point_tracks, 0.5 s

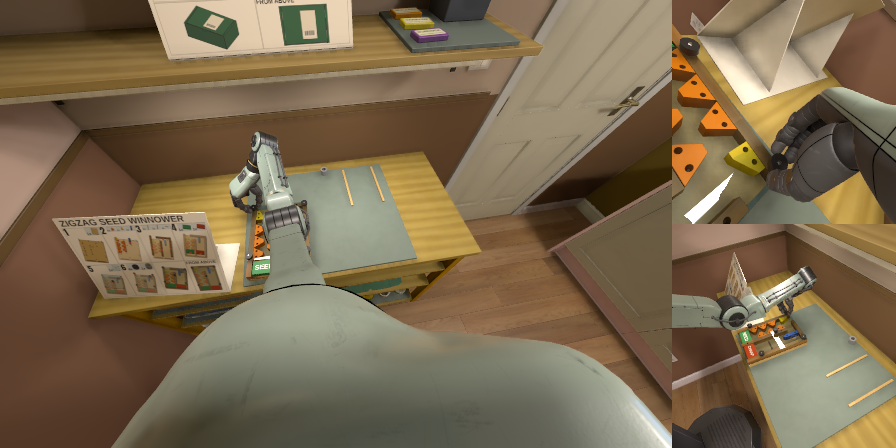R -331 -71 889, 0 55 84, -87 42 -27, 19, tips 19 35 149, 31 73 150, 8 73 150, -13 48 80. Base. Head -20 57. Camera 781, 0 -55 -84
0: (240.8, 184.0, 0.789)
1: (256.3, 203.0, 0.894)
2: (246.7, 207.0, 0.884)
3: (0.019, 0.035, 0.149)
4: (0.031, 0.073, 0.150)
5: (0.008, 0.073, 0.150)
6: (-0.013, 0.048, 0.080)
base: (0.000, 0.000, 0.000)
head: (-0.350, 0.990)

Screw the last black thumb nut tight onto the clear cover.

0: (240.9, 184.2, 0.789)
1: (254.1, 204.3, 0.892)
2: (249.1, 206.1, 0.887)
3: (0.023, 0.070, 0.136)
4: (0.029, 0.058, 0.144)
5: (0.007, 0.059, 0.143)
6: (-0.013, 0.049, 0.074)
